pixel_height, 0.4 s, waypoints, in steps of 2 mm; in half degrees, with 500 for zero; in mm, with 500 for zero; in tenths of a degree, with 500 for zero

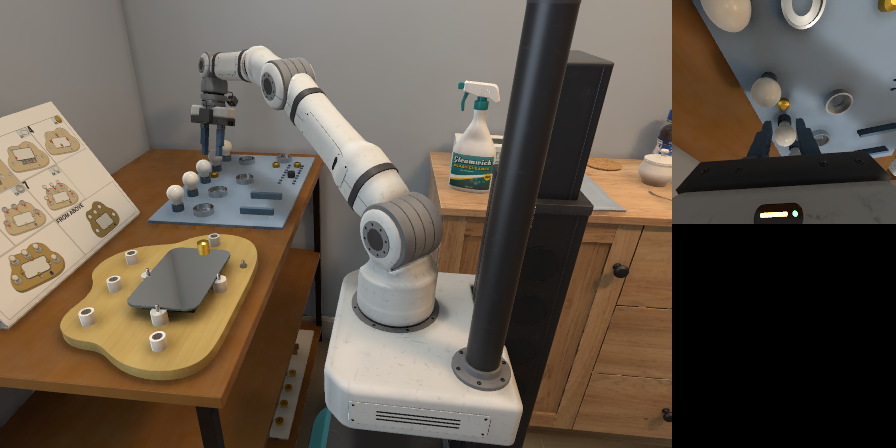R -345 399 1208, -9 96 -27, 95 0 -31, 33. Base. Camera 1261, 0 46 89, 100 0 0

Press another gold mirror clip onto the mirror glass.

R211155424501500500500 B500500500
